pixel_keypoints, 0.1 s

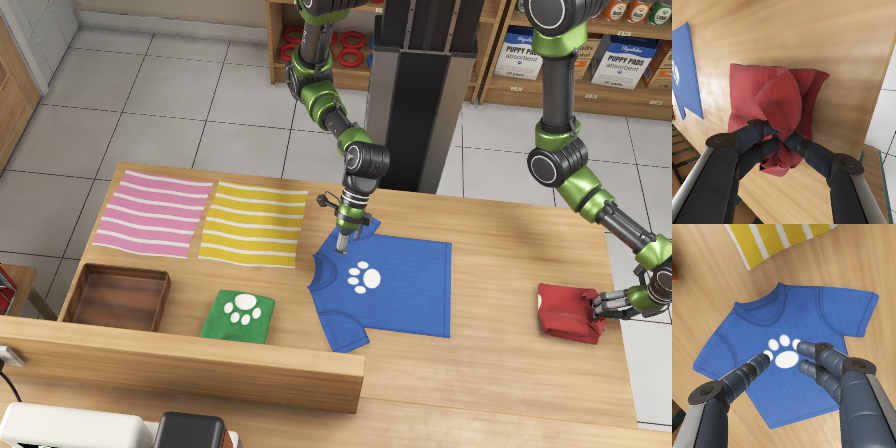R 29 41 1447, -4 55 83, 40 -76 52, 29, tips 0 -24 146, 12 22 147, -12 22 147. L 632 212 1465, -62 37 70, 78 44 45, 0, tips 0 7 142, 12 -10 145, -12 -9 145. Base. Camera 1356, 4 -56 -83

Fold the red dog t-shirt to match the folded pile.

R514481500508534501514514499t500500500i500500500m500500500 L809607496770636502758627498t500514504i500490502m500489502
